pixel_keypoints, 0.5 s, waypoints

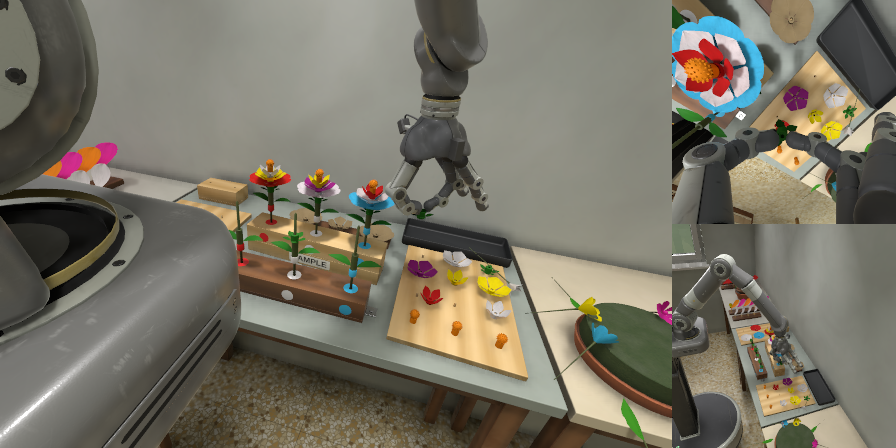R 166 -27 615, 0 85 52, 93 -19 31, 7, tips 0 -18 158, 30 118 163, 0 13 160, -30 114 165. Base. Camera 451, 8 -87 -49

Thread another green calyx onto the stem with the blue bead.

R531365346522474363533472359t500501499i500500500m500498499r500500500 B500500500
